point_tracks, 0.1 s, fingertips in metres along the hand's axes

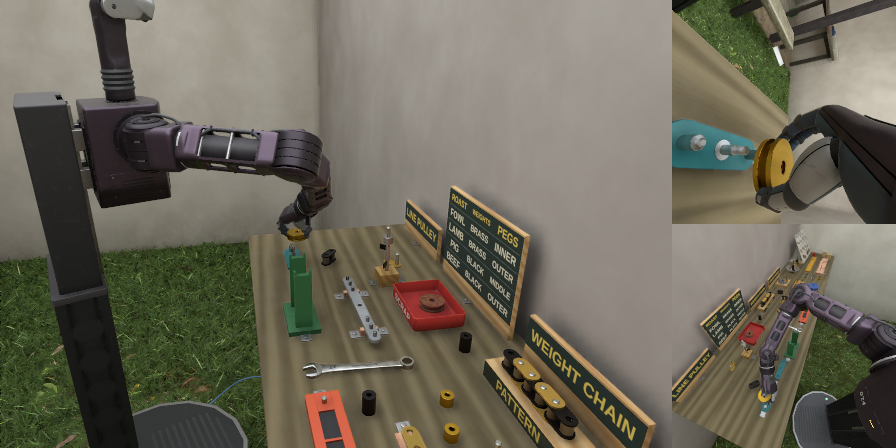R -110 26 1308, 17 59 79, -93 -18 34, 49, tips 13 9 105, 20 69 105, 6 72 106, -8 36 47, -18 35 43. Base. Camera 593, 0 -93 -37
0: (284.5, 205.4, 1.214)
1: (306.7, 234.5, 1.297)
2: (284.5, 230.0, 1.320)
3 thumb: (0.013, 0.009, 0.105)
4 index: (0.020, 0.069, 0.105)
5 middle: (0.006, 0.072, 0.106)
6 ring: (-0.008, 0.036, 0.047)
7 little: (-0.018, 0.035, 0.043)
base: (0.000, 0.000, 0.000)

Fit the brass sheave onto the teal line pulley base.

0: (281.1, 209.9, 1.204)
1: (300.8, 237.8, 1.292)
2: (283.0, 234.4, 1.308)
3 thumb: (0.013, 0.028, 0.102)
4 index: (0.020, 0.061, 0.104)
5 middle: (0.005, 0.060, 0.103)
6 ring: (-0.008, 0.035, 0.048)
